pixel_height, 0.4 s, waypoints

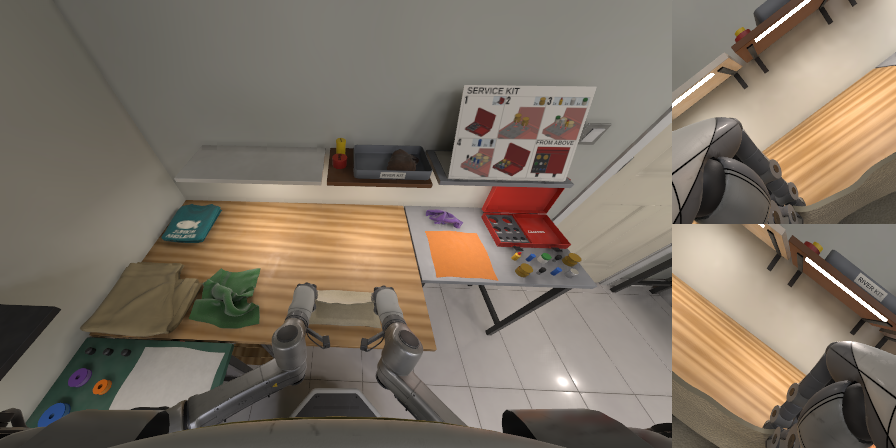R 136 736 314, -1 91 41, -2 -41 91, 0, tips 17 44 134, 25 53 135, 5 51 135, -11 51 131. L -79 735 323, 4 91 41, -7 42 -91, 0, tips 17 -42 135, 25 -52 135, 7 -54 137, -11 -51 132. Base. Head 0 48. Camera 837, 0 75 67, 100 0 0

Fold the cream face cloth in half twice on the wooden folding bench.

R375304084501500500501t506542475i492476487m500487492 L312301084501500500500t506456474i492524486m498517490r500500500 B500500500
